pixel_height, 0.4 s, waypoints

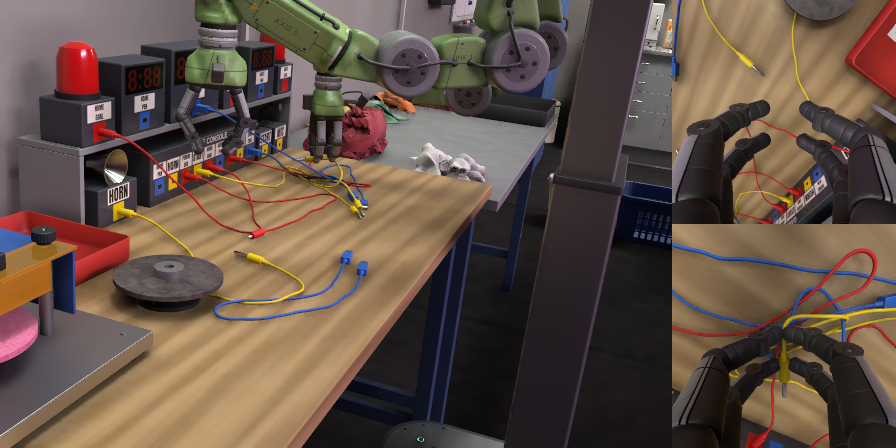R 9 400 1637, 2 100 0, 25 -1 -97, 0, tips 18 -7 145, 18 6 145, -18 11 146, -18 -12 146. L -168 281 1167, 0 100 0, -99 0 -14, 27, tips 19 22 147, 18 -21 146, -18 -21 146, -18 21 146. Base. Camera 461, 3 32 95, 100 -9 0

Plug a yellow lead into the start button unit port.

R312150049501565500500t500507497i500487494m500483493r500518492 L212143180500500500501t500500500i500499500m500500500r500500500 B500500500
